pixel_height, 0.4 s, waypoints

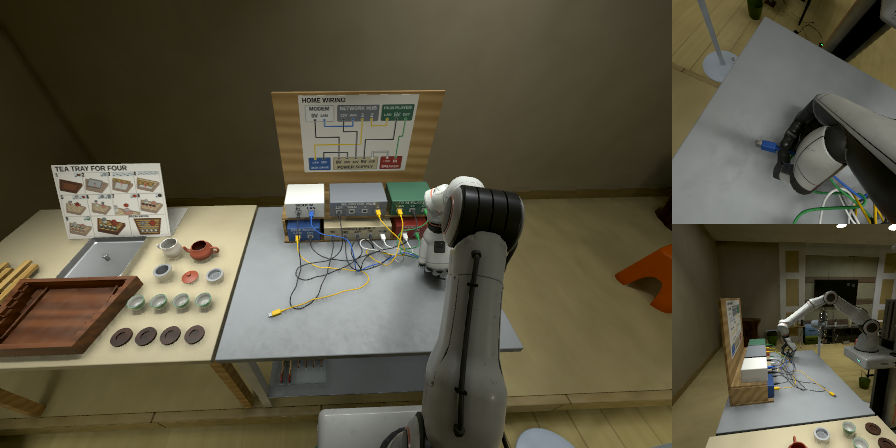R 376 779 637, 16 90 40, -6 42 -91, 0, tips 24 55 155, 26 76 157, 9 62 97, -14 57 86, -30 57 78. Base. Head -2 42. Camera 794, 0 67 74, 100 0 0

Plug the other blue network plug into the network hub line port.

R437265020469487505500t501504498i501496498m500500498r499502497l500501498 B500500500
